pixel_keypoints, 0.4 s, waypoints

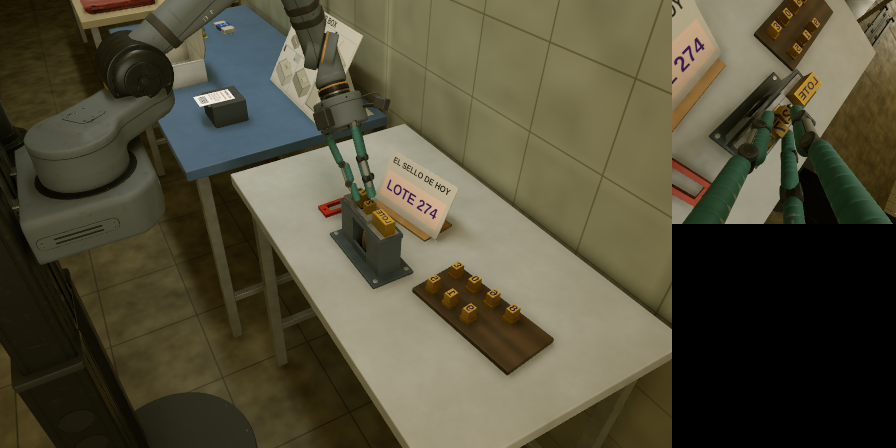R 61 -66 1102, 31 95 10, 36 -1 -93, 26. Base. Camera 1601, -3 -78 -63

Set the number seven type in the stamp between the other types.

R511373505527457494530456516 B500500500
